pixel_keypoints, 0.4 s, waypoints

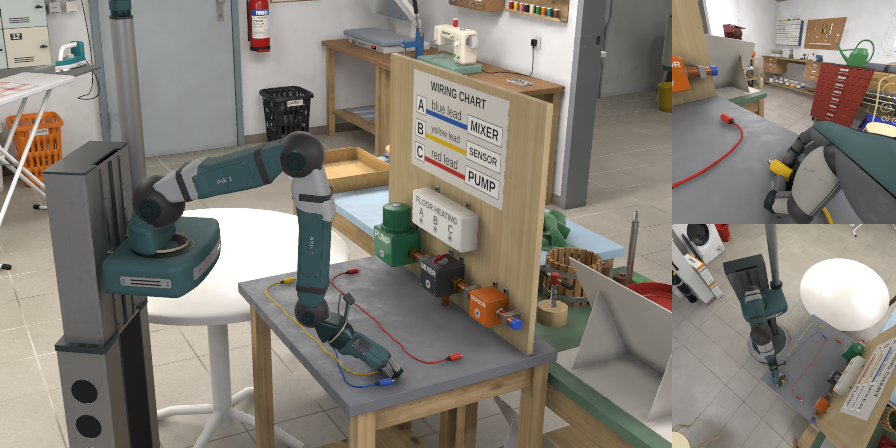R 121 338 2021, 44 62 65, 67 26 -70, 10, tips 18 29 106, 18 64 107, 6 44 74. Base. Camera 1857, -1 -93 -36

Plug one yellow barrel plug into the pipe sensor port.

R530680501548719499554723503t501516493i503484493m500500496 B500500500
